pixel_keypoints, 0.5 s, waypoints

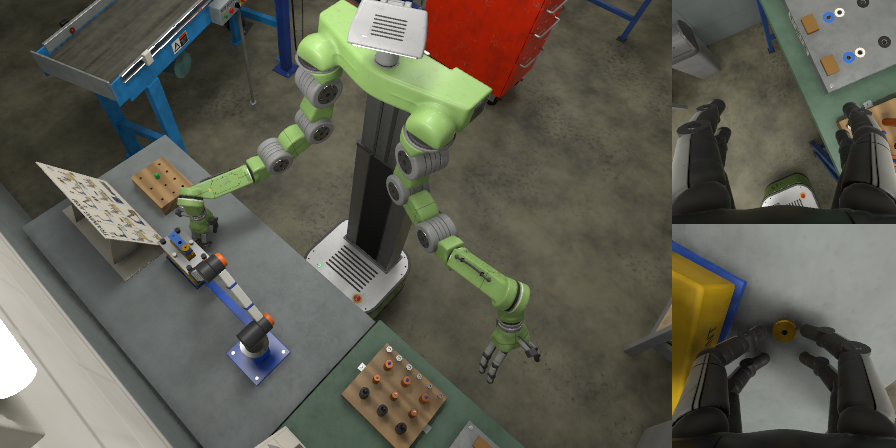R -479 42 1681, -3 51 86, 23 -83 50, 36, tips 18 -26 147, 18 26 147, -18 26 146, -18 -26 146. L 477 383 1239, 20 83 53, -93 33 -18, 126, tips 18 74 147, 18 -74 147, -18 -74 147, -18 74 147. Base. Camera 1505, 4 -51 -86

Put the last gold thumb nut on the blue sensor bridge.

R364491501370521504373510498t500513500i500488500m500489500r500511500 L672661500i500500500m500500500 B500500500
